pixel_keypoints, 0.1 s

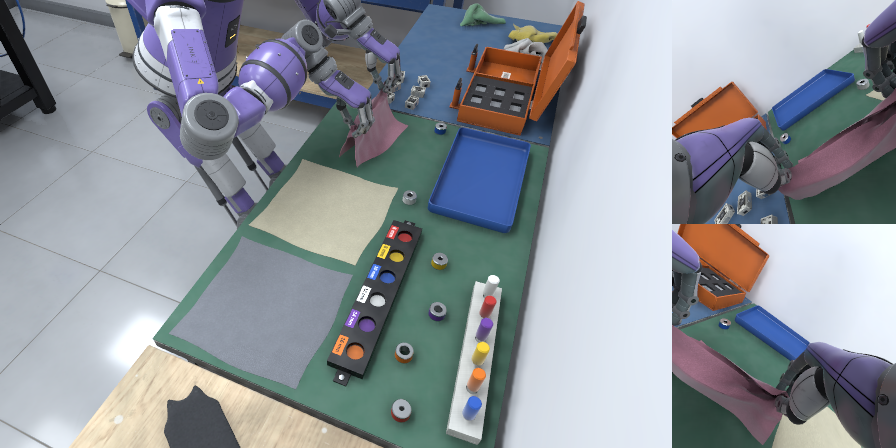R 45 -226 1072, 8 71 70, 92 22 -33, 4, tips 15 40 121, 21 58 124, 4 60 124, -12 57 122. L 119 -357 1197, 8 71 70, -92 -23 33, 0, tips 15 -46 122, 21 -58 126, 4 -56 125, -13 -52 122. Base. Camera 731, 0 -68 -73

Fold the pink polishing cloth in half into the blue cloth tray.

R515273490517345489523346491t500503499i500498500m500500499r500500500 L545217490543285491550287491t501496499i499508497m500502499r500500500 B500500500
